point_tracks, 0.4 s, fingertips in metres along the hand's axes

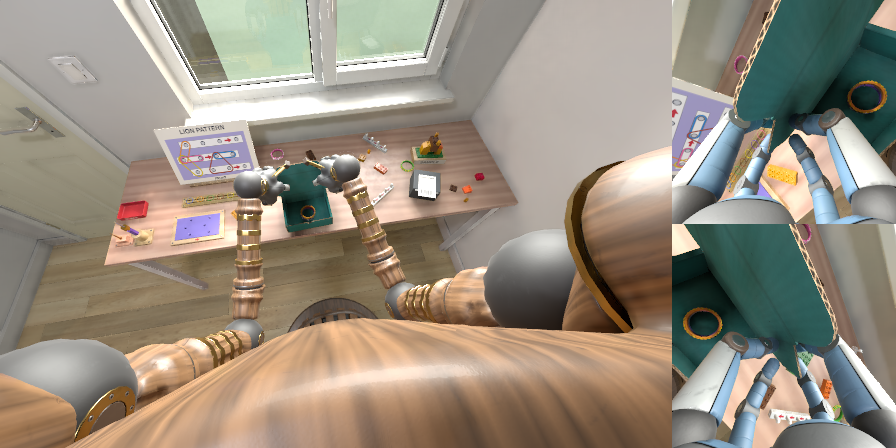R -30 -193 963, -21 -11 97, 89 -44 14, 29, tips 0 -24 179, 24 0 179, 1 25 179, -23 0 179. L -251 -149 941, -3 -15 99, 100 7 4, 28, tips 0 23 179, 24 0 179, 2 -24 179, -24 0 179. Base. Camera 1710, 0 -43 -90
0: (333.6, 173.0, 0.846)
1: (322.2, 178.2, 0.959)
2: (332.9, 173.2, 0.966)
3 thumb: (0.000, -0.024, 0.179)
4 index: (0.024, 0.000, 0.179)
5 middle: (0.001, 0.025, 0.179)
6 ring: (-0.023, 0.000, 0.179)
10: (263.9, 185.3, 0.822)
11: (278.0, 186.0, 0.942)
12: (265.8, 185.1, 0.940)
13 thumb: (0.000, 0.023, 0.179)
14 index: (0.024, 0.000, 0.179)
15 middle: (0.002, -0.024, 0.179)
16 ring: (-0.024, 0.000, 0.179)
base: (0.000, 0.000, 0.000)

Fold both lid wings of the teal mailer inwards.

0: (333.3, 175.0, 0.841)
1: (321.5, 177.2, 0.952)
2: (332.9, 175.8, 0.961)
3 thumb: (0.000, -0.023, 0.179)
5 middle: (-0.001, 0.023, 0.178)
6 ring: (-0.024, 0.000, 0.178)
10: (265.0, 187.2, 0.818)
11: (278.4, 184.8, 0.935)
12: (266.7, 187.6, 0.936)
13 thumb: (0.000, 0.024, 0.179)
15 middle: (-0.001, -0.023, 0.179)
